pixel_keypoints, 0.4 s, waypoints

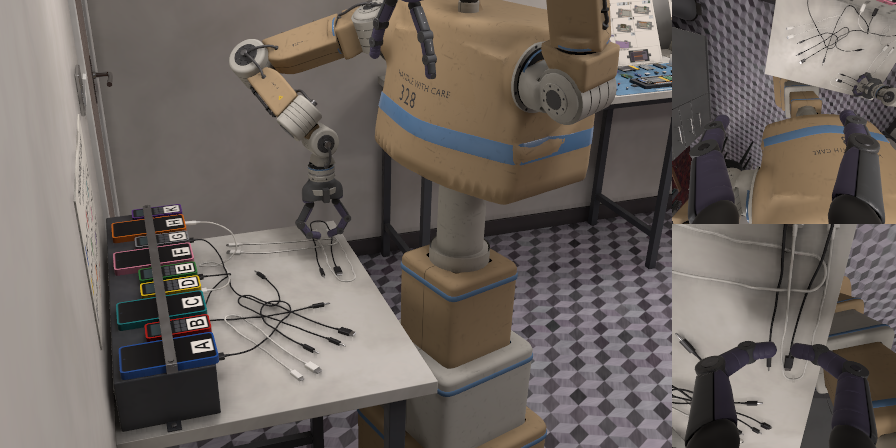R -26 33 1785, 4 92 40, 96 -14 23, 14, tips 0 -16 130, 0 15 130. L 103 -259 1227, 2 90 44, -52 -37 77, 126, tips 0 75 146, 0 -74 147. Base. Camera 870, -2 -90 -44

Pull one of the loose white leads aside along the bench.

R486474523480545524495543523t500499500i500500500 L566141500 B500500500
